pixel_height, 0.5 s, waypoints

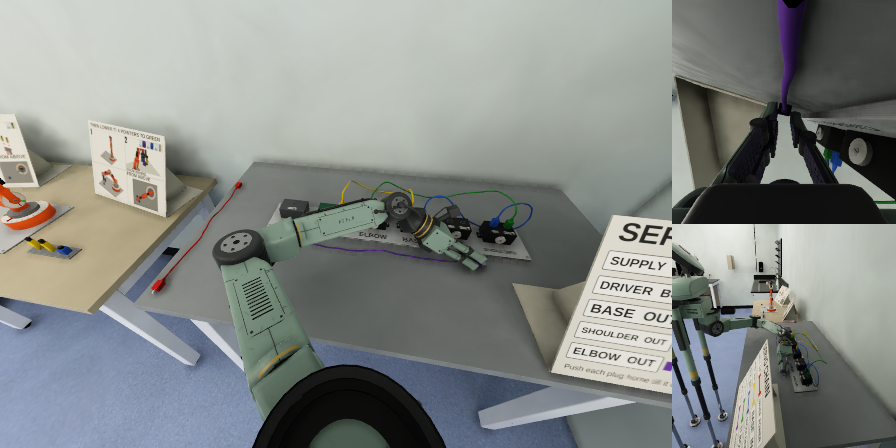R 352 476 365, 85 44 -29, 16 30 94, 15. Base. Camera 502, 0 70 72, 100 0 0

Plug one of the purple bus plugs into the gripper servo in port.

R488229126541536527491 B500500500
